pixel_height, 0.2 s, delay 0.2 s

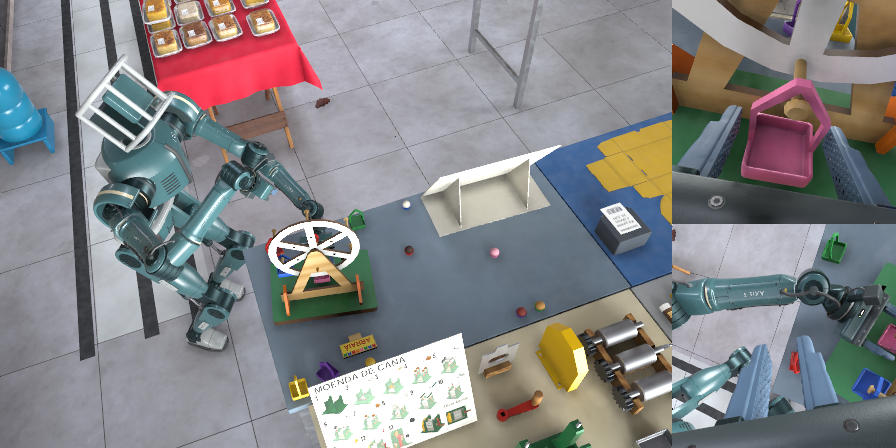R -311 1246 1102, 25 84 49, 75 16 -65, 22. L -189 1551 997, 10 41 -90, -99 1 -11, 68. Base. Camera 1631, -7 79 61, 100 9 0

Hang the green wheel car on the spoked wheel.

L319262091 B500500500
